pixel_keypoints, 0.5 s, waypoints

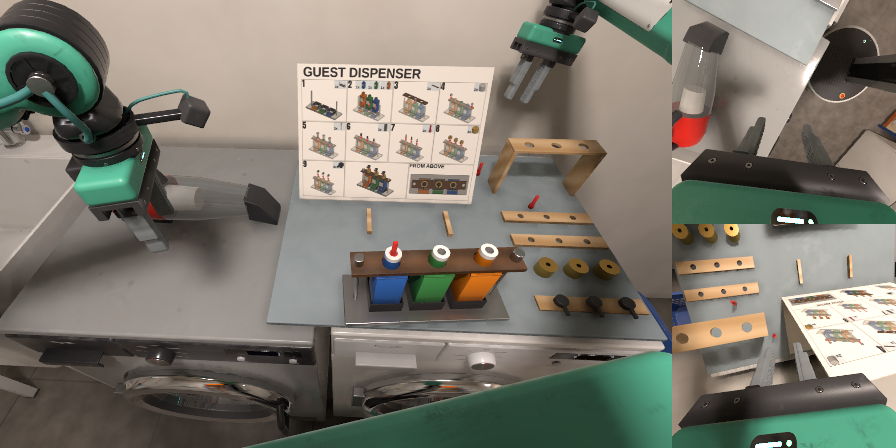R 385 -274 665, -22 76 61, -98 -16 -15, 28. L -233 1 417, 0 65 76, 22 74 -63, 54. Base. Camera 568, 0 -65 -76

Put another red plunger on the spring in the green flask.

R695283650674363634657356637 L276387499321532500328470500 B500500500
